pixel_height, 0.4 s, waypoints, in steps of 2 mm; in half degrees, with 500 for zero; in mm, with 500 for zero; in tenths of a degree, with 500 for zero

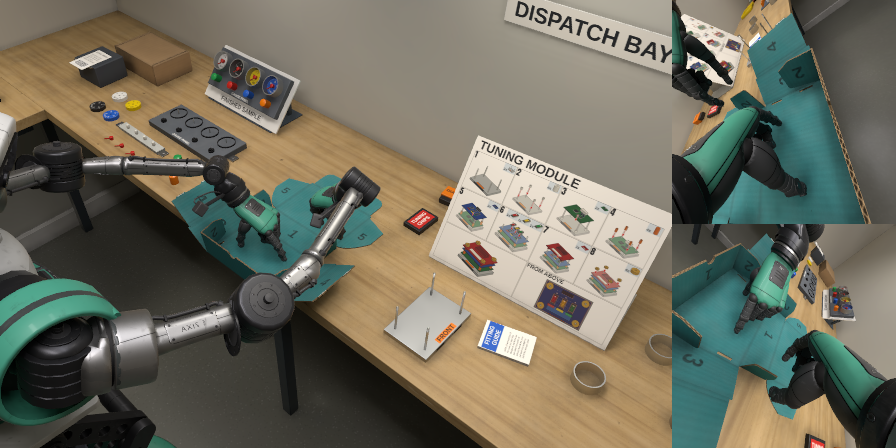R -17 912 971, 12 98 13, -68 -2 73, 29, tips 15 16 125, 15 77 125, 6 43 74, -10 40 66, -22 39 59. L -177 993 979, 0 100 0, -91 0 41, 69, tips 16 11 123, 16 -103 124, 6 -43 74, -10 -41 66, -22 -39 60. Base. Camera 1886, 0 68 73, 100 0 0

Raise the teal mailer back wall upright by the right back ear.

R329230482500500500501t500500500i500499500m500500501r500500499l500500501 L261252441501500503485t501496501i501512503m500500500l501500499
